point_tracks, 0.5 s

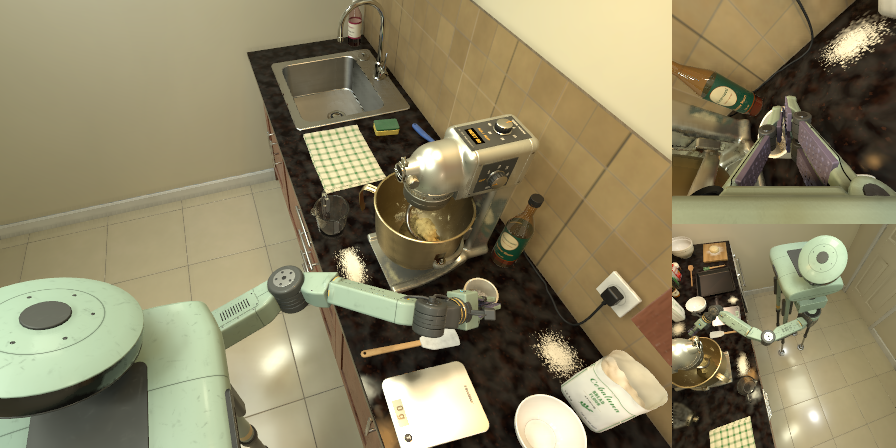R 390 201 1020, 77 0 64, 1 100 -2, 2. Camera 1037, 0 -63 -78
0: (461.7, 308.3, 0.943)
1: (488.3, 297.6, 1.020)
2: (488.5, 306.2, 1.020)

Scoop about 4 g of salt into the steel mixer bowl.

0: (460.8, 310.2, 0.950)
1: (487.3, 299.7, 1.027)
2: (487.4, 307.6, 1.027)
